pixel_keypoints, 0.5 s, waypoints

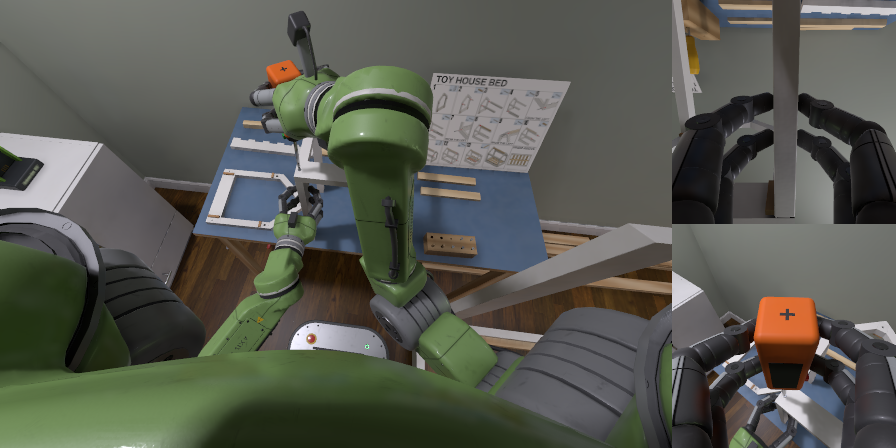R -75 -198 413, -44 -48 76, 86 -46 22, 34, tips 19 -23 144, 18 28 147, -18 26 146, -18 -24 144. L -78 -72 668, 11 -75 65, -99 -11 4, 15, tips 19 16 146, 18 -15 147, -18 -15 146, -18 16 147. Base. Camera 815, 0 -44 -90

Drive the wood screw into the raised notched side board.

R480314469438306479460292472t500537479i500444462m500446463r500551467 L458512501456455502480459501t500513500i500485499m500486500r500513500 B500500500
